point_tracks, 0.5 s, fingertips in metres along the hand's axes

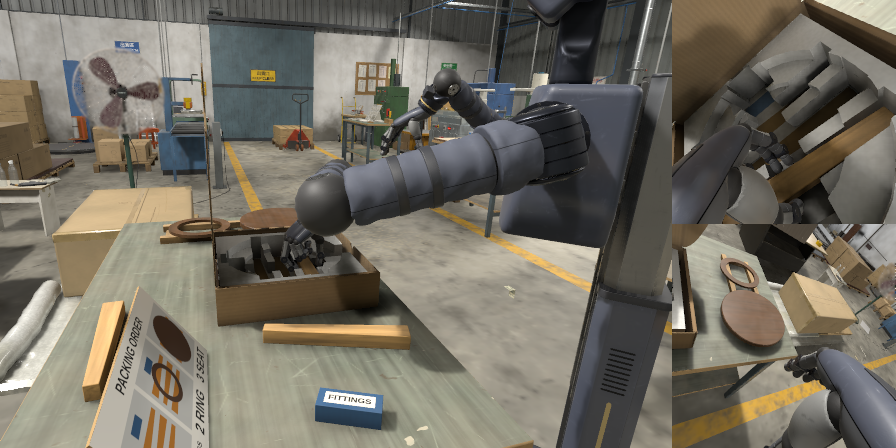R 193 -204 1217, -3 95 30, -88 -16 44, 96, tips 15 -12 123, 21 106 124, 4 106 125, -13 107 122, -28 104 102. L -68 94 991, 16 93 34, 95 -24 21, 38, tips 15 -20 124, 24 -74 125, 6 -73 125, -10 -42 60, -22 -40 54. Base. Camera 428, 3 -95 -30
0: (404.8, 109.2, 1.182)
1: (421.2, 154.0, 1.191)
2: (383.0, 150.5, 1.243)
3 thumb: (0.015, -0.012, 0.123)
4 index: (0.021, 0.106, 0.124)
5 middle: (0.004, 0.106, 0.125)
6 ring: (-0.013, 0.107, 0.122)
7 little: (-0.028, 0.104, 0.102)
10: (296.5, 215.1, 0.950)
11: (317.9, 259.6, 0.997)
12: (294.2, 265.9, 0.985)
13 thumb: (0.015, -0.020, 0.124)
14 index: (0.024, -0.074, 0.125)
15 middle: (0.006, -0.073, 0.125)
16 ring: (-0.010, -0.042, 0.060)
17 little: (-0.022, -0.040, 0.054)
base: (0.000, 0.000, 0.000)

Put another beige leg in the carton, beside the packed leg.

0: (404.9, 109.2, 1.181)
1: (421.4, 154.0, 1.191)
2: (383.1, 150.5, 1.243)
10: (296.2, 190.1, 0.924)
11: (318.2, 236.9, 0.971)
12: (293.6, 243.3, 0.959)
15 middle: (0.006, -0.074, 0.125)
16 ring: (-0.010, -0.041, 0.064)
17 little: (-0.021, -0.040, 0.058)
